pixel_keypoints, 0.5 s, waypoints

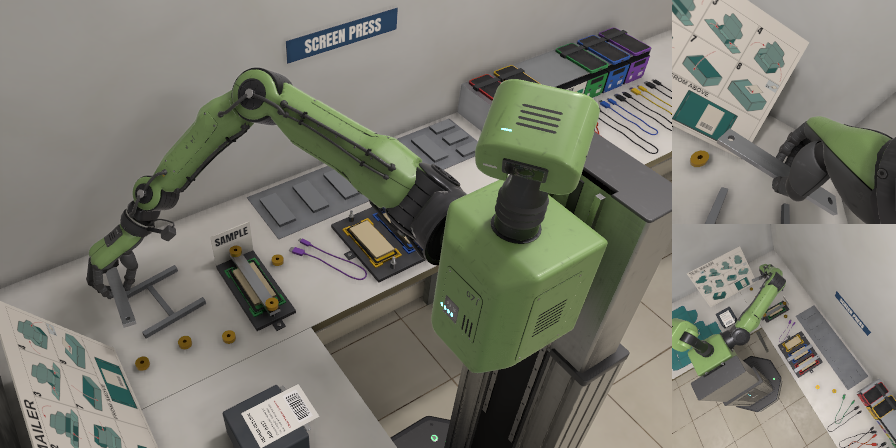R -437 127 1335, -5 78 62, -90 24 -37, 18, tips 15 31 124, 24 64 125, 6 65 125, -10 42 56. Base. Camera 1128, -1 -71 -70

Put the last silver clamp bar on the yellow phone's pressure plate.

R271501477281576469269581470t503526490i498486495m499486494r500500500 B501500500
